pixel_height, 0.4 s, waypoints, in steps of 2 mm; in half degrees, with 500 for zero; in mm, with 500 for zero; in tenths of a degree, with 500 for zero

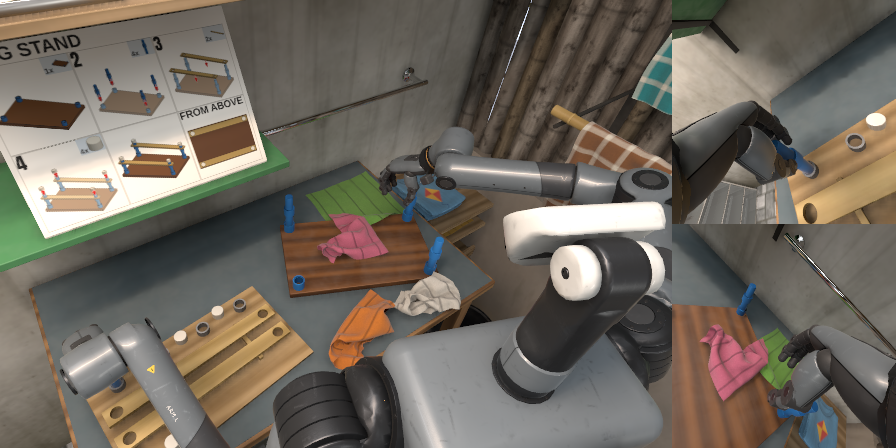R 204 739 844, 0 100 1, -74 -1 67, 46, tips 17 16 123, 26 78 124, 6 78 124, -15 78 121. L -391 820 409, -7 100 7, 69 10 -72, 22, tips 17 -25 123, 25 -64 125, 6 -64 124, -14 -63 121. Base. Camera 1730, 5 71 70, 100 -7 0

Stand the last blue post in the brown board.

R396193495500501500499t500500500i500500500m500501500r500500500 L104360455500500500491t500499500i499509500m500502500r501510500 B500500500
